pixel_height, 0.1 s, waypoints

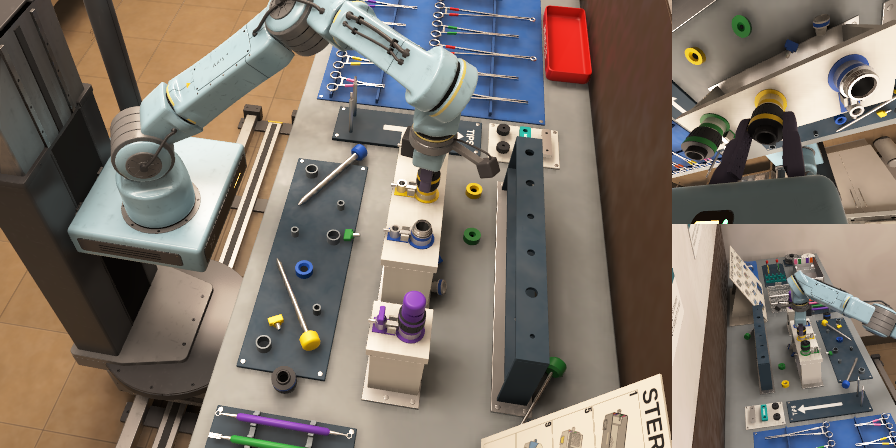R 142 755 700, 0 100 0, -36 0 -93, 34. Base. Camera 917, 0 77 63, 100 0 0

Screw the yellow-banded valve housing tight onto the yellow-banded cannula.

R421181161500558500466 B500500500
